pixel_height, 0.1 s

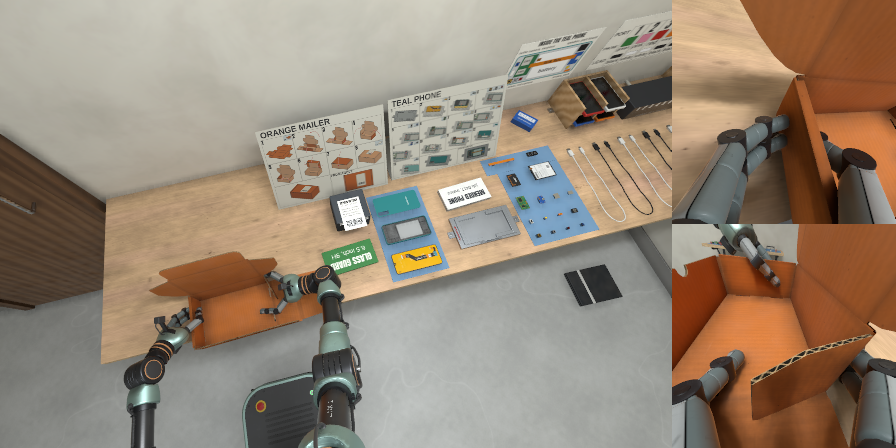R -274 1072 211, -93 34 -12, -18 -16 97, 87, tips 0 -52 145, 12 52 146, -12 51 147. L -485 1054 155, 11 66 75, 97 -23 6, 5, tips 0 20 144, 12 -2 145, -12 -2 145. Base. Camera 1094, -3 92 39, 100 3 0

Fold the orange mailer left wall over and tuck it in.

R262295014504500499499t500500500i500496500m500500500 L195313022498501501495t500482493i500513494m500517491 B500500500
